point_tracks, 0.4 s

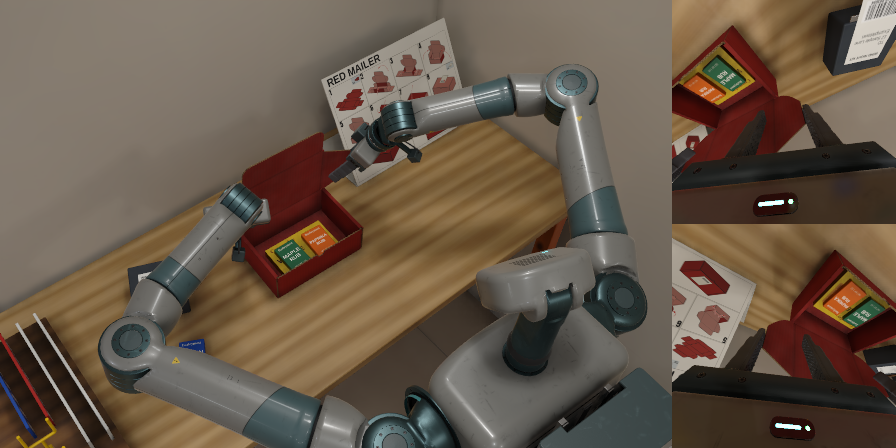R 18 -139 1708, -44 28 85, -51 70 -50, 69. L -226 2 1592, -18 13 97, -97 15 -20, 69. Base. Camera 1413, 0 -64 -77
0: (367.0, 145.5, 1.606)
1: (352.0, 152.1, 1.730)
2: (333.0, 177.1, 1.686)
10: (235.3, 216.2, 1.475)
11: (212.6, 226.8, 1.584)
12: (252.6, 220.9, 1.601)
base: (0.000, 0.000, 0.000)

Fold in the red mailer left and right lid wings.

0: (359.2, 158.7, 1.575)
1: (348.2, 169.7, 1.700)
2: (322.6, 188.1, 1.653)
10: (259.1, 212.9, 1.477)
11: (237.5, 229.9, 1.585)
12: (274.1, 214.7, 1.603)
